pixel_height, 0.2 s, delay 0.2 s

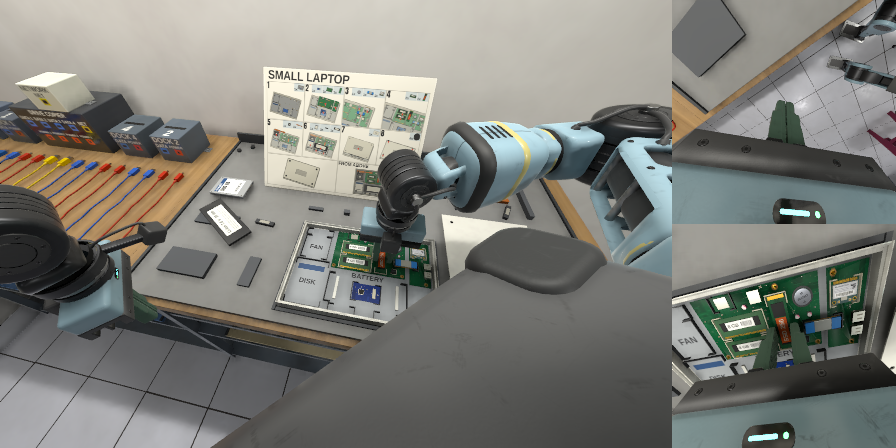R 102 434 276, -1 100 1, 98 1 -18, 19. L -303 378 133, 0 100 0, 53 0 -85, 0. Base. Head -32 50. Camera 473, 0 77 64, 100 0 0

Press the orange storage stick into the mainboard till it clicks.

R382252038499500499481 L146312095500500500505 B500500500
